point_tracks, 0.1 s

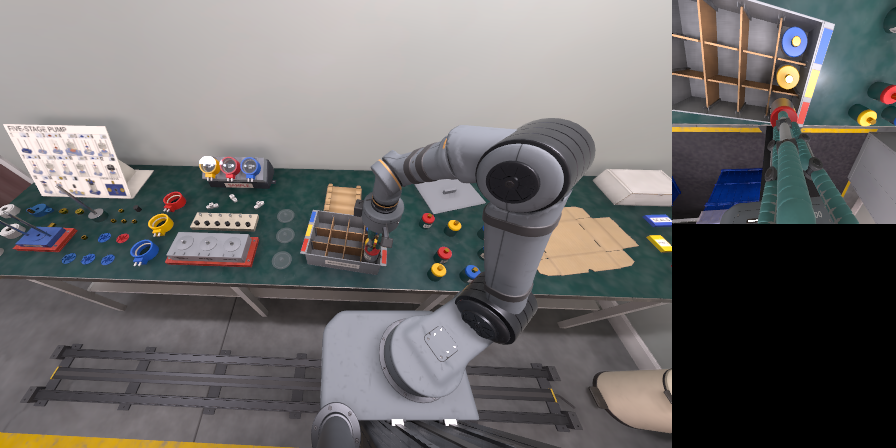R 119 66 713, 0 59 81, 72 -57 41, 15. Base. Head 0 54. Camera 765, 0 -58 -81
0: (378.2, 221.6, 0.615)
1: (368.9, 247.2, 0.706)
2: (375.9, 240.6, 0.720)
base: (0.000, 0.000, 0.000)
head: (0.000, 0.950)

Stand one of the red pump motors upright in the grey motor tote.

0: (376.8, 227.7, 0.639)
1: (369.5, 250.3, 0.732)
2: (373.4, 246.6, 0.740)
head: (-0.002, 0.950)
